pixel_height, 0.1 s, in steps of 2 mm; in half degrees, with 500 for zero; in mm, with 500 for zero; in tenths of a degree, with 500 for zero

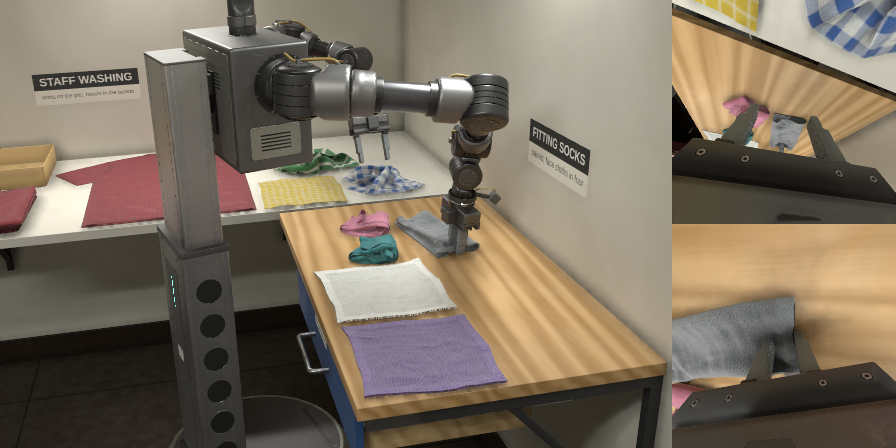R 276 793 1825, -6 99 14, 39 15 -91, 29. L 88 665 2194, 13 91 -40, 95 0 31, 69. Base. Camera 1608, -1 37 93, 100 3 0

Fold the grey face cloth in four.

R454246406504500501490 L374156472 B500500500
